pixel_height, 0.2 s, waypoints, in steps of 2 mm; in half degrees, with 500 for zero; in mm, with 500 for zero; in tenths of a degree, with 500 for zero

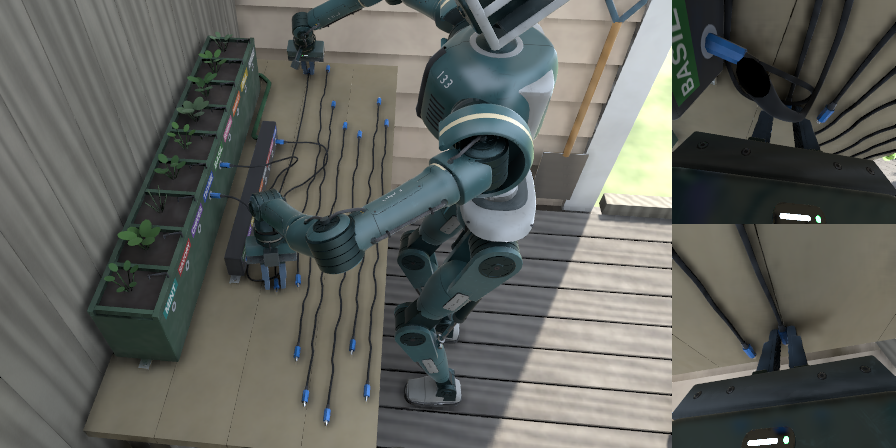R -101 1124 1609, 4 95 31, -100 1 9, 12. L -155 1126 776, 2 95 -31, 100 0 9, 26. Base. Camera 1961, -1 76 65, 100 1 0

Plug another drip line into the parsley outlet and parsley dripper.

R308069418500500500489 L274280417501500500474 B500500500
